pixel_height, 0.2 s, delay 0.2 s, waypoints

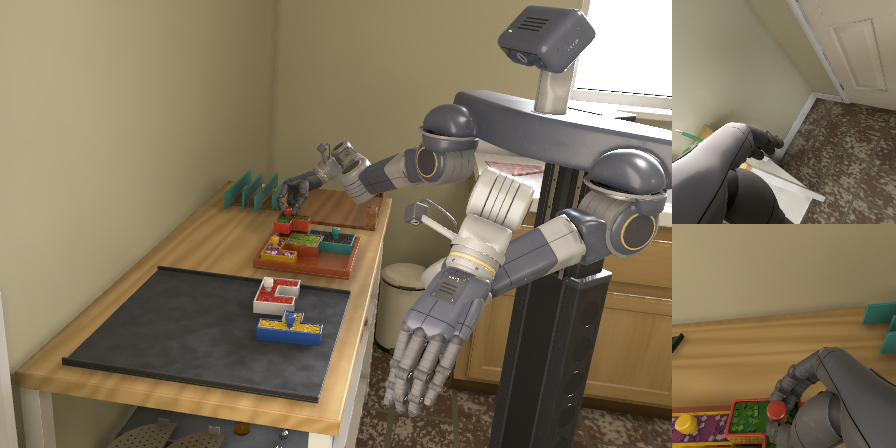R -97 623 1817, -24 74 -63, -91 6 41, 15, tips 14 28 124, 24 57 125, 6 58 124, -10 41 57, -20 37 57. L 136 441 690, 0 100 0, 63 0 78, 96, tips 15 12 123, 21 -106 124, 4 -106 125, -13 -107 122, -28 -104 102. Base. Camera 721, 2 34 94, 100 -7 0

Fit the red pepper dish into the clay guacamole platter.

R286211090500501500485t503519495i498491497m500493497r500500500l501501500 L421377280500500500500 B500500500
